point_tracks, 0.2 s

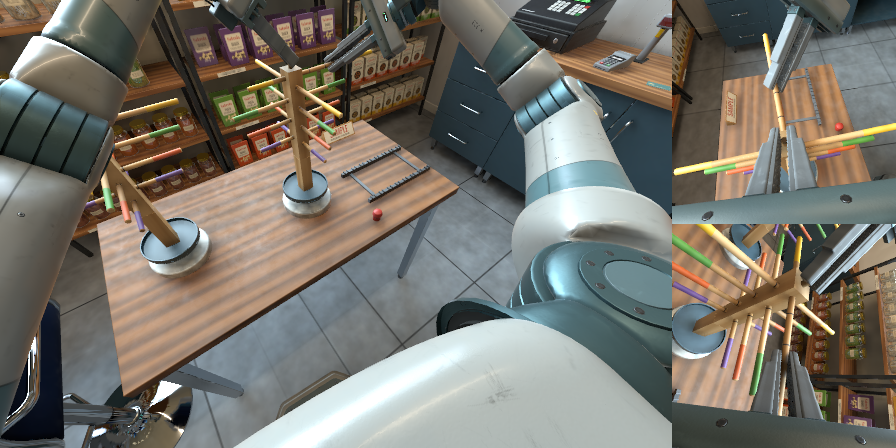R -10 -395 624, -80 28 52, -44 -87 -21, 9. L -101 -362 552, 52 19 83, 57 65 -51, 9. Base. Camera 1422, 0 -62 -79
0: (374.2, 29.0, 0.561)
1: (333.7, 68.3, 0.627)
2: (328.4, 56.4, 0.621)
10: (242.8, 7.1, 0.452)
11: (291.6, 58.6, 0.544)
12: (285.3, 54.4, 0.559)
base: (0.000, 0.000, 0.000)

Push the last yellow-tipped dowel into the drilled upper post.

0: (357.2, 33.6, 0.542)
1: (317.1, 73.5, 0.607)
2: (311.5, 61.4, 0.601)
10: (242.9, 7.3, 0.452)
11: (290.7, 58.1, 0.547)
12: (286.3, 55.1, 0.557)
